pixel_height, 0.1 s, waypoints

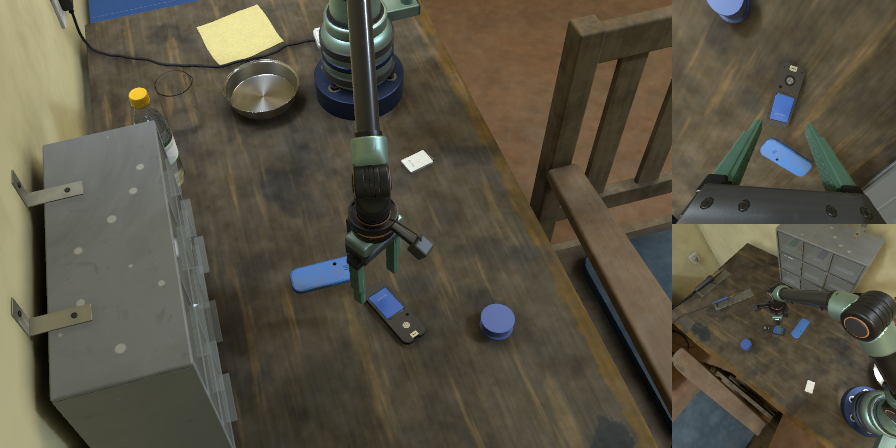R -5 1002 651, 0 100 -1, -70 -1 -72, 63. Camera 1067, -5 79 60, 100 7 0

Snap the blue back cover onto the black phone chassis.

R350262076501448500500
